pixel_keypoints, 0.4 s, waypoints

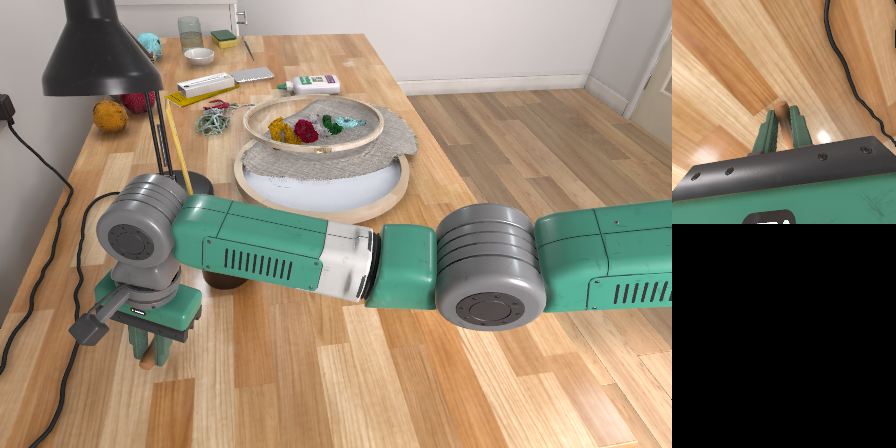R -241 167 615, -21 77 61, -95 -30 4, 19. Camera 585, 4 -77 -64

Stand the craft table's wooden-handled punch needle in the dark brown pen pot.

R384479555364608485352598492
